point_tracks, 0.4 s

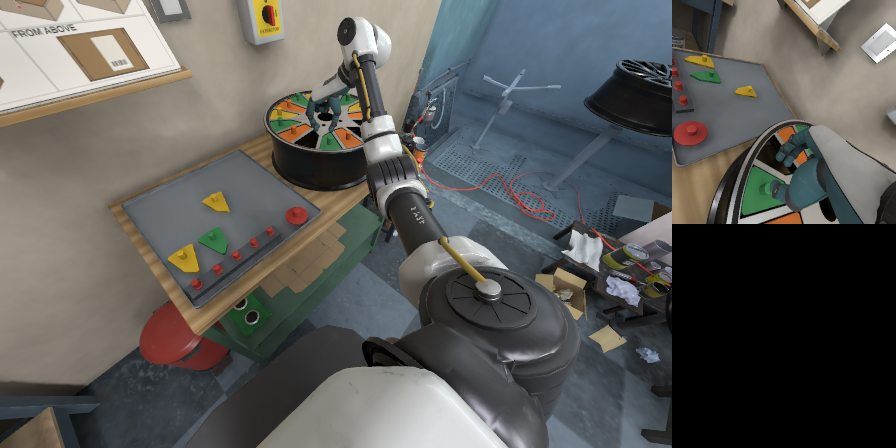R -36 -287 659, -5 60 80, -98 -17 6, 27, tips 15 26 124, 24 68 126, 6 68 125, -9 40 66, -21 39 60. Base. Head -40 49. Camera 1371, 5 -60 -80
0: (323.4, 80.1, 0.563)
1: (330.7, 126.5, 0.657)
2: (315.1, 124.2, 0.660)
3: (0.015, 0.026, 0.124)
4: (0.024, 0.068, 0.126)
5: (0.006, 0.068, 0.125)
6: (-0.009, 0.040, 0.066)
7: (-0.021, 0.039, 0.060)
base: (0.000, 0.000, 0.000)
head: (-0.690, 0.851)

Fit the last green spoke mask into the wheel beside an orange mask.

0: (277.6, 79.2, 0.529)
1: (292.5, 128.1, 0.624)
2: (275.8, 126.1, 0.625)
4: (0.023, 0.068, 0.126)
7: (-0.021, 0.039, 0.059)
head: (-0.689, 0.851)
